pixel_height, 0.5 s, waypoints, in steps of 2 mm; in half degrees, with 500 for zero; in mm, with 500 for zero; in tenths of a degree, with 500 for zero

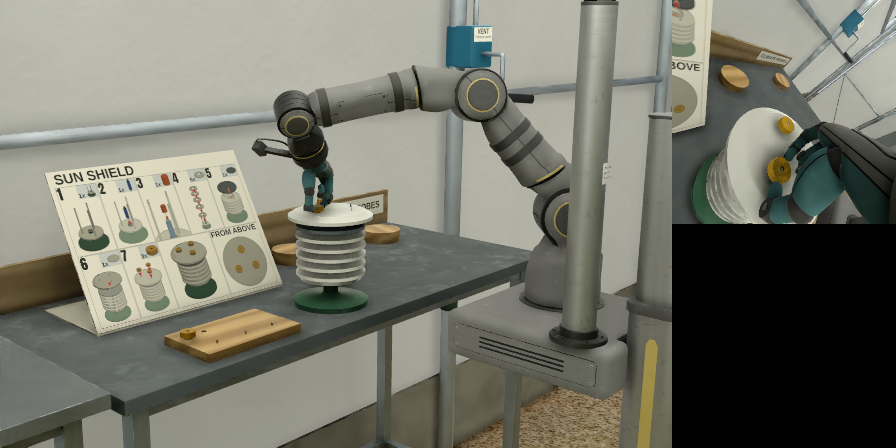R -32 330 1562, 0 100 0, 47 0 88, 17, tips 14 18 90, 15 60 91, 5 36 54. Base. Camera 1355, 0 22 98, 100 0 0

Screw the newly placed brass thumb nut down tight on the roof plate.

R317210513499424500502t500500500i499502500m500500508 B500500500
